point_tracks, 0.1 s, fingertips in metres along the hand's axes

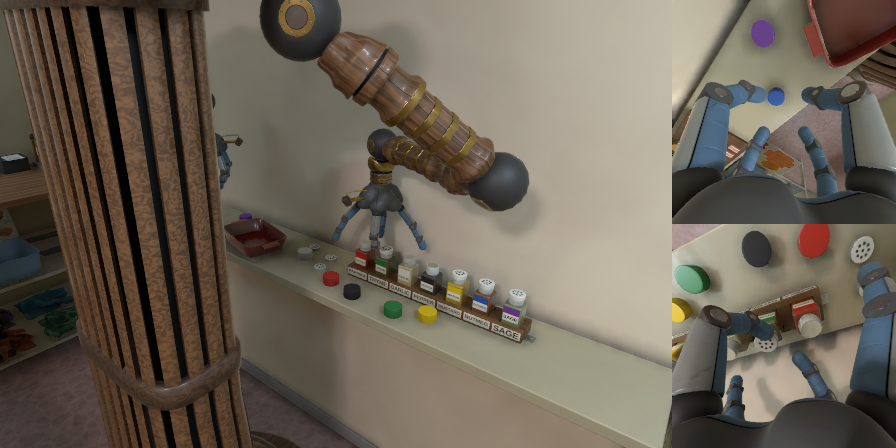R 120 51 1307, -1 92 39, 24 -38 89, 43, tips 0 -32 163, 123 0 173, 0 31 162, -126 0 172. L -446 -151 1638, 0 92 39, 77 25 -59, 75, tips 0 47 179, 47 0 179, 0 -47 179, -47 0 179. Base. Camera 1531, 1 -92 -39
0: (378.9, 201.3, 1.260)
1: (375.2, 245.3, 1.279)
2: (378.8, 236.2, 1.336)
3 thumb: (0.000, -0.032, 0.163)
4 index: (0.123, 0.000, 0.173)
5 middle: (0.000, 0.031, 0.162)
6 ring: (-0.126, 0.000, 0.172)
10: (207.0, 148.0, 1.591)
11: (218.8, 183.6, 1.610)
12: (202.7, 178.4, 1.666)
13 thumb: (0.000, 0.047, 0.179)
14 index: (0.047, 0.000, 0.179)
15 middle: (0.000, -0.047, 0.179)
16 ring: (-0.047, 0.000, 0.179)
base: (0.000, 0.000, 0.000)

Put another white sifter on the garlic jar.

0: (364.1, 196.2, 1.291)
1: (357.6, 238.9, 1.311)
2: (367.9, 230.9, 1.364)
3 thumb: (0.000, -0.033, 0.163)
4 index: (0.140, 0.000, 0.163)
5 middle: (0.000, 0.034, 0.163)
6 ring: (-0.143, 0.000, 0.161)
10: (207.0, 148.1, 1.592)
11: (218.8, 183.6, 1.611)
12: (202.7, 178.5, 1.667)
